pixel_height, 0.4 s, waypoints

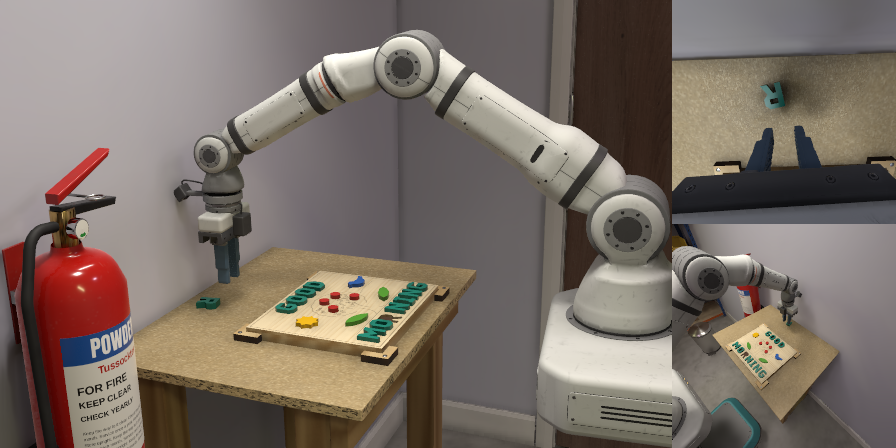R -209 515 1434, 1 100 0, 36 0 93, 25. Base. Camera 579, -1 29 96, 100 3 0

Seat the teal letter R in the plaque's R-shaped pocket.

R209281048500484501500 B500500500
